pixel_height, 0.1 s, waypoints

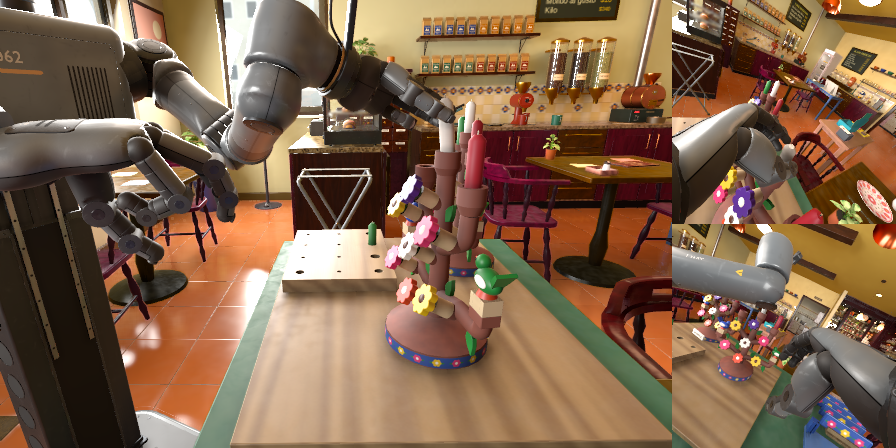R -136 102 315, 45 84 29, 85 -50 14, 60, tips 17 9 123, 27 85 125, 6 85 125, -13 40 67. L 140 18 510, 86 48 -19, -21 -1 -98, 27, tips 17 -25 123, 25 -69 124, 6 -68 124, -13 -40 66. Base. Camera 369, -1 31 95, 100 2 0

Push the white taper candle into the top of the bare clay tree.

R185224267500500500499t500499500i500500500m500500500r500500500 L442113350500500500491t500498500i500504500m500507500r500500500 B500500501
